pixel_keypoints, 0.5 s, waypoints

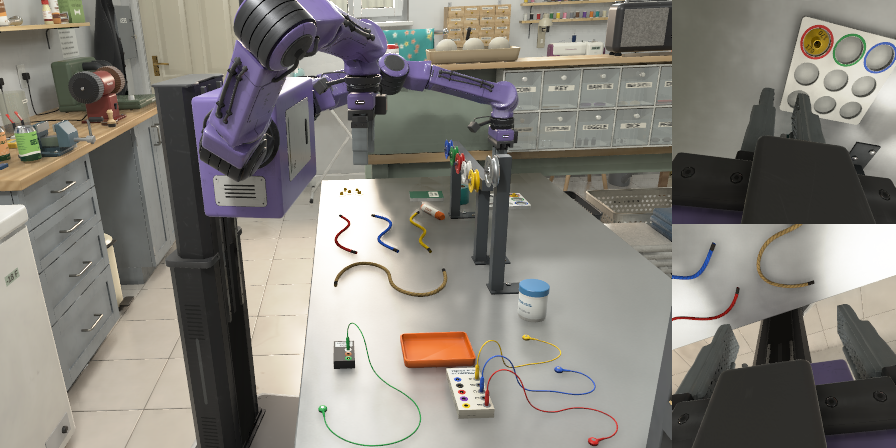R 57 -145 1168, 3 94 35, -18 35 -92, 94. L 484 -166 1720, 3 93 36, 2 36 -93, 19. Base. Camera 1348, -4 -94 -35

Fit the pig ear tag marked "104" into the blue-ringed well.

R522300501527381501520400501 L661354501660417501656411501 B417497536
